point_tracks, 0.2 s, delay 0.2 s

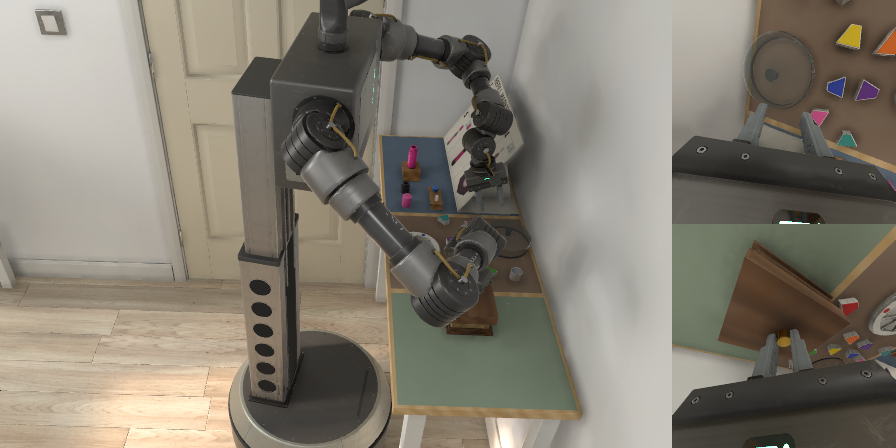R 344 167 1655, 24 56 80, -69 -48 54, 19. L 452 -58 1894, 30 77 56, -95 22 21, 47. Base. Camera 1285, 3 -76 -65
0: (467.0, 264.8, 1.560)
1: (476.7, 292.8, 1.645)
2: (464.6, 284.6, 1.666)
10: (483.3, 169.2, 1.827)
11: (479.2, 205.6, 1.901)
12: (502.1, 200.4, 1.887)
base: (0.000, 0.000, 0.000)

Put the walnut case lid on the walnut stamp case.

0: (466.6, 267.2, 1.565)
1: (473.4, 293.0, 1.655)
2: (467.1, 288.8, 1.666)
10: (483.3, 169.2, 1.827)
11: (479.1, 205.6, 1.901)
12: (502.1, 200.4, 1.887)
